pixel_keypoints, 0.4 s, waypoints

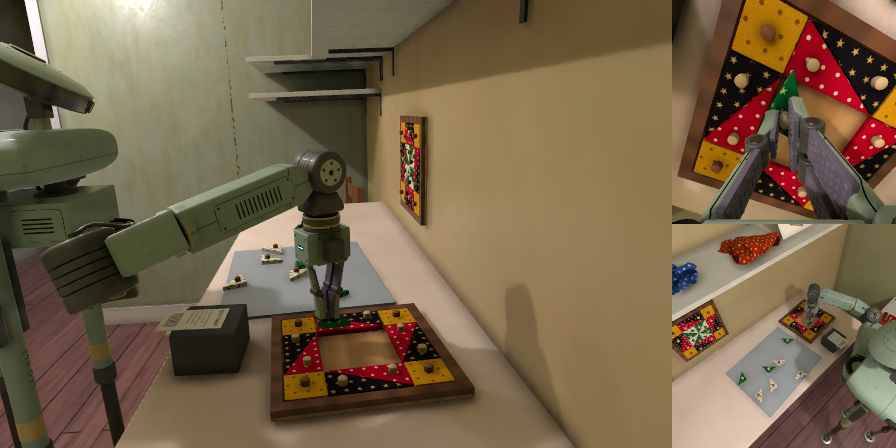R -19 149 797, 4 97 26, 84 -17 51, 8. Base. Camera 426, -4 -97 -25

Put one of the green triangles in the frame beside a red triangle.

R489537483485638479499630487 B499500500
